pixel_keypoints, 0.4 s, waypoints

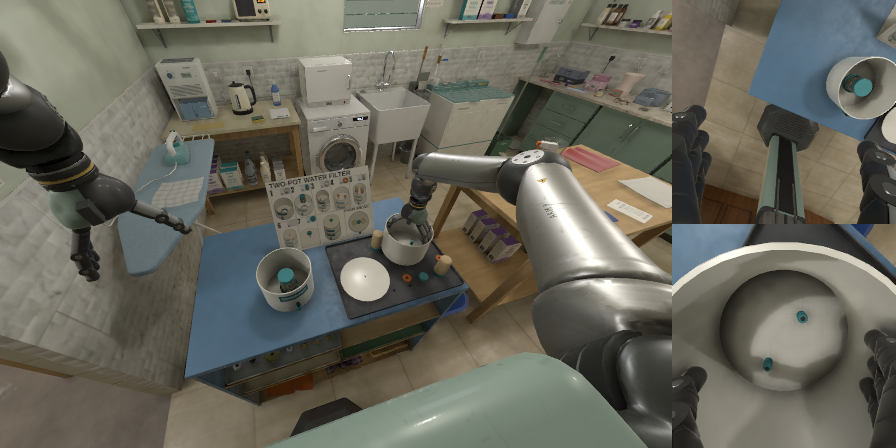R 281 36 880, 1 69 72, 83 39 -39, 126, tips 0 -78 142, 23 75 145, 0 80 144, -23 76 144. L -367 39 419, -1 69 72, 81 -42 41, 126, tips 0 76 145, 23 -74 147, 0 -74 147, -23 -74 147. Base. Head -16 46. Camera 1620, 0 -69 -72

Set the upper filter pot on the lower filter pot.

R584446403557474417595498410t500473481i500517490m500518489r500518490 L253456495346505497254560496 B500500500
